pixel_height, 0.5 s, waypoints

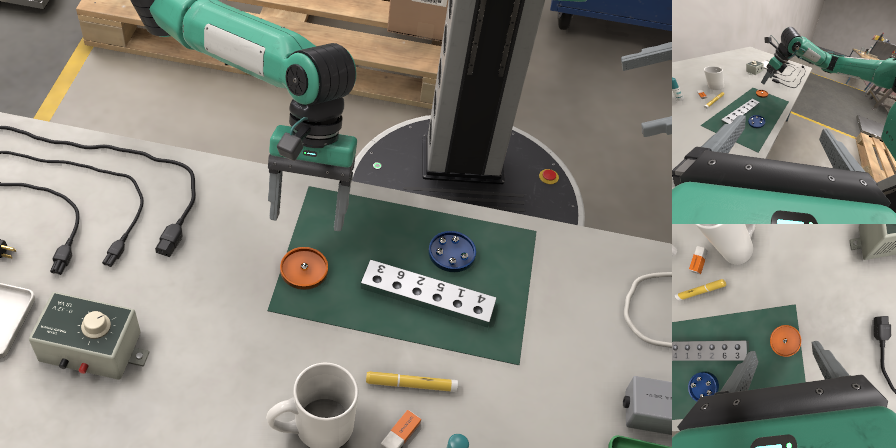R -12 1018 808, -7 92 -38, -98 0 19, 80. L 437 877 914, -95 32 -3, -5 -5 100, 110. Camera 1127, 2 79 61, 100 -3 0

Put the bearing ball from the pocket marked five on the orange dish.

R308188156500500500530 L640093250
